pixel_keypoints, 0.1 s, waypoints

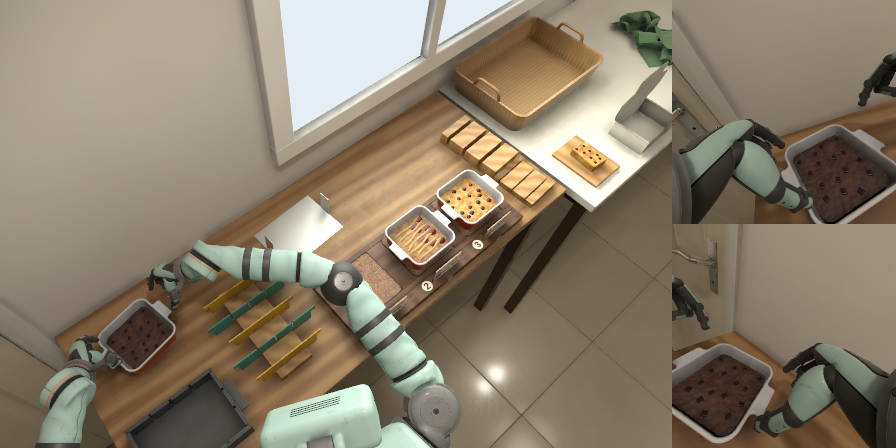R -402 167 1200, -27 78 57, -79 -52 33, 44, tips 12 1 105, 13 78 106, 5 37 62. L -503 276 1131, 28 17 95, 79 52 -33, 44, tips 13 -1 105, 13 -78 105, 5 -36 62. Base. Camera 1217, 0 -53 -85

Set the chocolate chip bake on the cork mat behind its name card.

R331549501336617500318594500t500500500i500500500m500500500 L228691501280700500261673500t500500500i500500500m500500499 B501524500
